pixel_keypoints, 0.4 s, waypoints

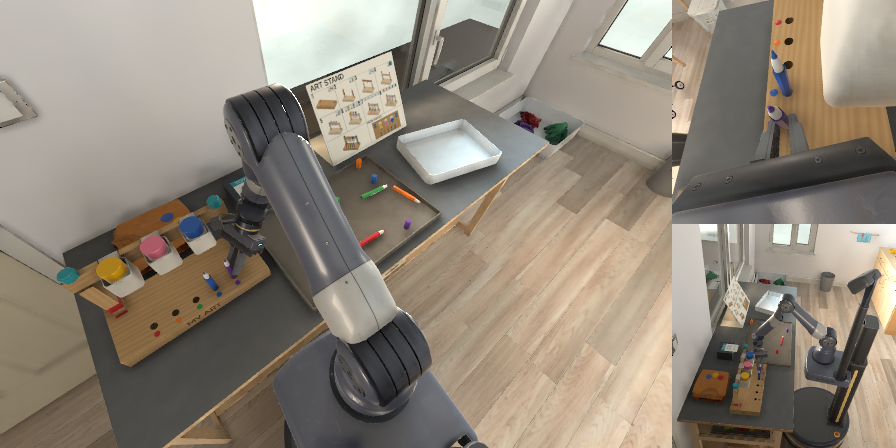R -279 119 792, -38 87 30, -81 -47 35, 16. Base. Camera 784, 0 -60 -80

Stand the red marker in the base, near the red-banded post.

R410507500403570498391557502 B500500500
